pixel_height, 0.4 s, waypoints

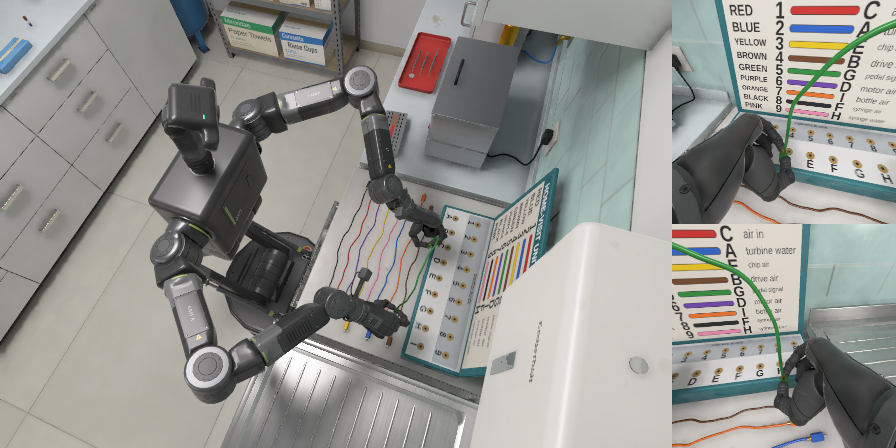R 93 1081 252, 44 80 40, 70 -3 -71, 2, tips 17 34 107, 19 57 108, 7 46 62, -10 44 56, -22 42 51. L 194 1079 432, 11 81 -58, -99 3 -14, 2, tips 18 -34 106, 18 -57 108, 6 -46 62, -10 -44 55, -22 -42 51. Base. Camera 1222, -6 90 43, 100 7 0

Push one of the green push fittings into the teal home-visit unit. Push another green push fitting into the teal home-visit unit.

R420307120500500500498t503519488i504482488m500500500r500500500l500500500 L452269123500500500498t502477484i505522483m500500500r500500500l500500500 B500500500
